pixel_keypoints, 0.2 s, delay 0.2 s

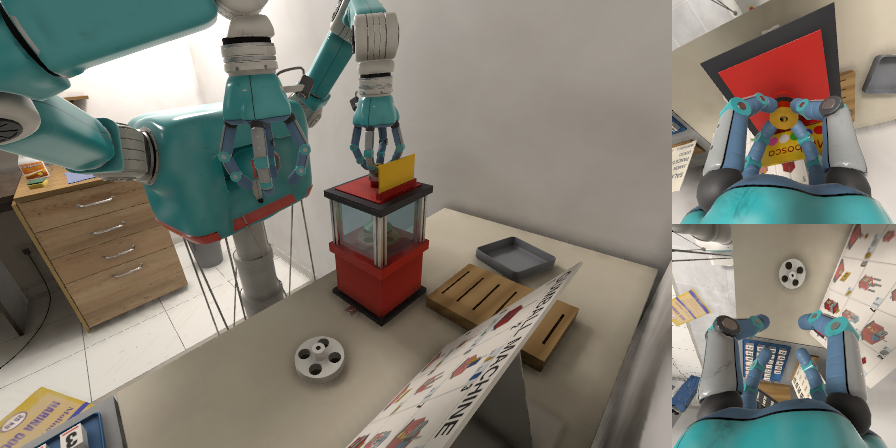R -89 -61 409, 6 89 45, 12 44 -89, 46, tips 0 -30 123, 29 0 123, 0 29 123, -29 0 123. L 80 -116 597, 8 89 45, 41 -44 80, 26, tips 0 19 121, 19 0 122, 0 -21 122, -20 0 122. Base. Camera 484, -7 -89 -45

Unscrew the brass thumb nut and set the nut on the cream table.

R417284501435419505432444495t500500501i500500501m500500501r500500501 L537311498543403502535415494t500503500i502500500m500497500r497500500 B500500500
